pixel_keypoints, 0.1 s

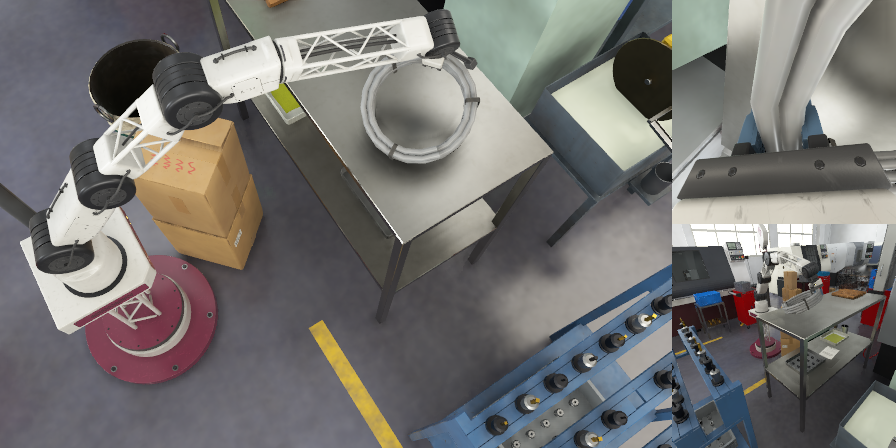R 284 -468 1577, 16 1 99, -31 95 4, 30. Camera 2419, -1 -39 -92

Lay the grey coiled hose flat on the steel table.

R602227530600251528598261526
